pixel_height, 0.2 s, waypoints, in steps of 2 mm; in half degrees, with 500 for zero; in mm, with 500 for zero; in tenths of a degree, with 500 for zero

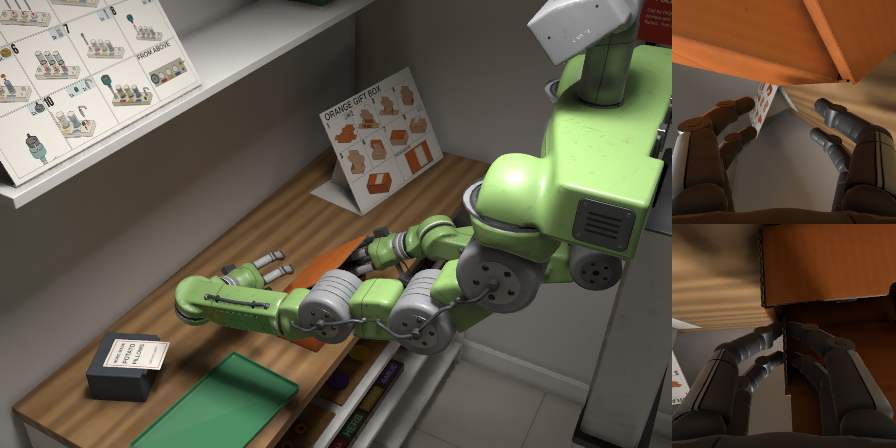R 30 994 1302, -72 54 43, -54 -5 -84, 0, tips 19 -6 146, 18 8 146, -18 8 146, -18 -6 146. L -139 980 1227, 51 37 78, -65 76 7, 62, tips 19 39 146, 18 -39 146, -18 -39 146, -18 39 146. Base. Camera 1961, 0 57 82, 100 0 0

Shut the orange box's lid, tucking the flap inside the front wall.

R349258483500500500500t500509496i500487494m500487494r500513494 L278277485500500500501t500500500i500500500m500500500r500500500 B500500500
